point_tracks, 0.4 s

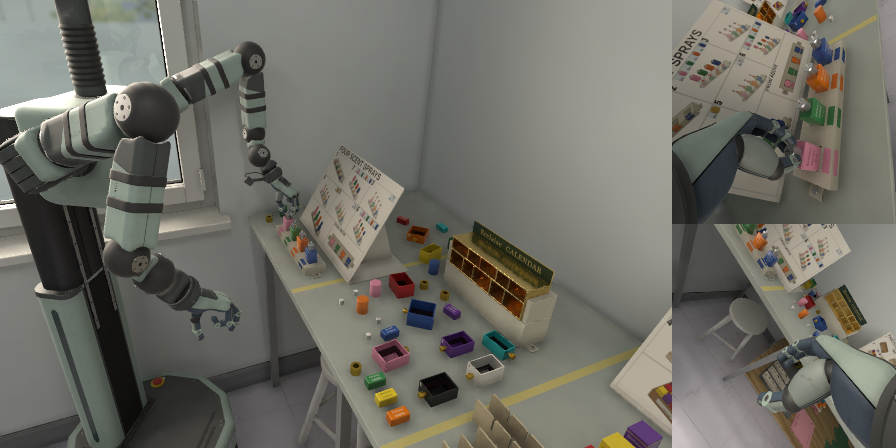R -244 213 902, -3 89 45, 82 -24 51, 48, tips 13 9 105, 20 69 105, 6 70 105, -8 33 55. L -154 -35 1431, -2 89 45, -96 -15 25, 11, tips 13 -28 104, 21 -51 105, 5 -52 104, -9 -36 47. Base. Camera 708, 2 -89 -46
0: (208.4, 279.0, 0.848)
1: (198.0, 334.7, 0.885)
2: (230.4, 322.6, 0.920)
3: (0.013, 0.009, 0.105)
4: (0.020, 0.069, 0.105)
5: (0.006, 0.070, 0.105)
6: (-0.008, 0.033, 0.055)
10: (286.0, 177.0, 1.377)
11: (282.5, 211.3, 1.435)
12: (291.4, 212.8, 1.427)
13: (0.013, -0.028, 0.104)
14: (0.021, -0.051, 0.105)
15: (0.005, -0.052, 0.104)
16: (-0.009, -0.036, 0.047)
base: (0.000, 0.000, 0.000)

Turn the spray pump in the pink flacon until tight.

0: (208.4, 278.9, 0.848)
1: (198.0, 334.6, 0.885)
2: (230.5, 322.4, 0.920)
4: (0.020, 0.068, 0.105)
6: (-0.008, 0.034, 0.055)
10: (286.5, 176.9, 1.377)
11: (286.3, 210.8, 1.439)
12: (288.7, 213.2, 1.424)
13: (0.014, -0.047, 0.097)
14: (0.018, -0.040, 0.101)
15: (0.005, -0.044, 0.100)
16: (-0.009, -0.036, 0.048)
